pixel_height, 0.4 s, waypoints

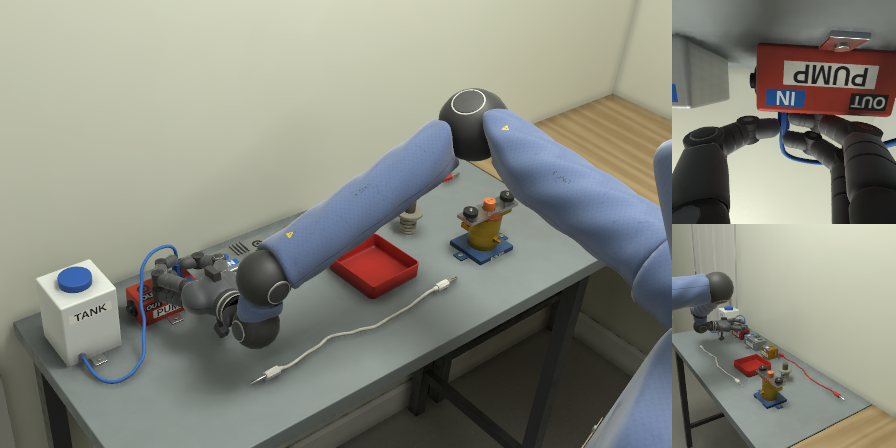R -234 993 1294, -62 15 77, -78 -1 -62, 5, tips 0 -16 158, 15 14 160, -15 9 160. Base. Camera 1072, 3 56 82, 100 -6 0

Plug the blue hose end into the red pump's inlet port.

R174270064499500499495t500522484i500480489m500482488 B500500500
